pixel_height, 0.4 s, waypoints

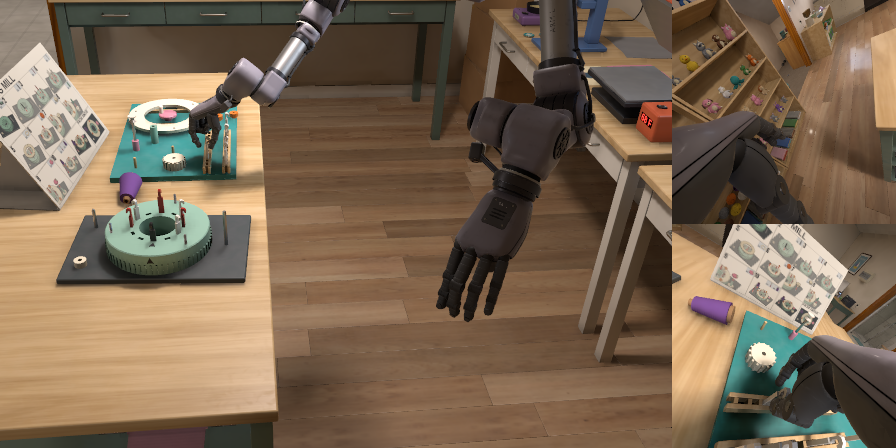R -317 871 1701, -3 100 -1, -95 -3 32, 7, tips 15 31 124, 22 62 125, 5 43 74, -11 40 66, -27 38 59. L 206 620 802, 0 100 0, 62 0 78, 96, tips 15 12 123, 26 -105 124, 5 -106 125, -16 -106 122, -40 -102 103. Base. Camera 947, 2 55 84, 100 -3 0

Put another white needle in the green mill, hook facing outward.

R204143073501500502501t500500500i500501500m500501499r500501500l500501499 L469283326 B500500500
